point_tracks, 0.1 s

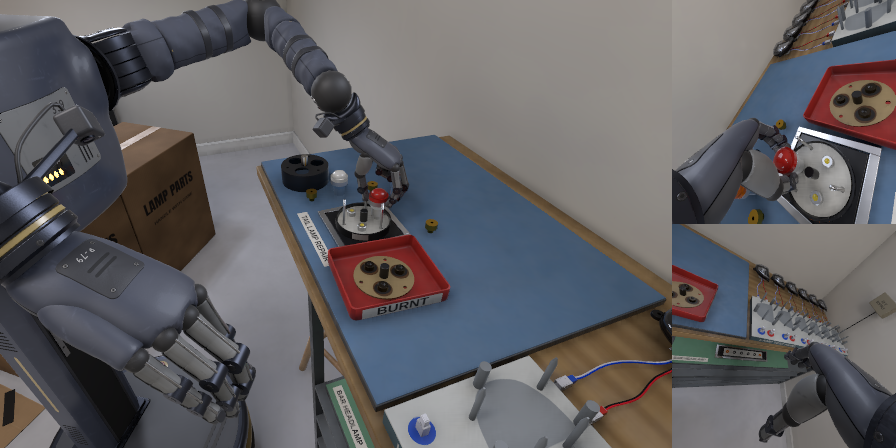R -135 117 328, -1 81 59, 98 11 -14, 96, tips 15 -12 123, 21 106 124, 4 106 125, -13 107 122, -28 104 102. L 85 -54 782, -1 81 59, -95 -19 24, 32, tips 15 -23 124, 23 -71 125, 6 -70 125, -10 -43 56, -22 -42 51. Base. Camera 497, 1 -81 -59
0: (132.9, 253.9, 0.257)
1: (112.9, 351.3, 0.336)
2: (240.7, 373.3, 0.320)
3: (0.015, -0.012, 0.123)
4: (0.021, 0.106, 0.124)
5: (0.004, 0.106, 0.125)
6: (-0.013, 0.107, 0.122)
7: (-0.028, 0.104, 0.102)
10: (381.9, 140.7, 0.711)
11: (364.5, 194.2, 0.788)
12: (389.9, 198.6, 0.776)
13: (0.015, -0.023, 0.124)
14: (0.023, -0.071, 0.125)
15: (0.006, -0.070, 0.125)
16: (-0.010, -0.043, 0.056)
17: (-0.022, -0.042, 0.051)
base: (0.000, 0.000, 0.000)

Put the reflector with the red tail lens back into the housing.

0: (132.4, 253.7, 0.257)
1: (112.6, 351.3, 0.335)
2: (240.6, 373.3, 0.320)
10: (381.5, 144.9, 0.715)
11: (367.7, 198.3, 0.791)
12: (385.9, 201.5, 0.782)
13: (0.016, -0.034, 0.122)
14: (0.023, -0.066, 0.124)
15: (0.006, -0.065, 0.123)
16: (-0.010, -0.042, 0.056)
17: (-0.021, -0.041, 0.052)
